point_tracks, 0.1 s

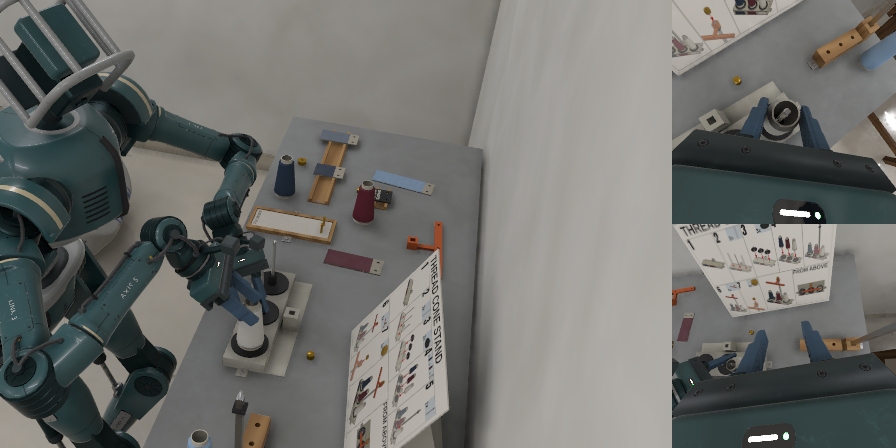R -148 146 1426, 65 61 46, 0 60 -80, 48. L -171 178 1661, 30 95 5, -82 28 -50, 43. Base. Camera 1283, 9 -79 -60
0: (201.5, 266.0, 1.370)
1: (252.4, 293.0, 1.453)
2: (249.1, 319.5, 1.399)
10: (233.6, 254.0, 1.655)
11: (238.0, 315.0, 1.645)
12: (264.7, 304.7, 1.676)
base: (0.000, 0.000, 0.000)

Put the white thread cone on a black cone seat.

0: (201.4, 266.0, 1.370)
1: (252.3, 293.0, 1.452)
2: (249.0, 319.5, 1.398)
10: (233.6, 255.2, 1.657)
11: (240.0, 315.3, 1.649)
12: (262.7, 306.6, 1.676)
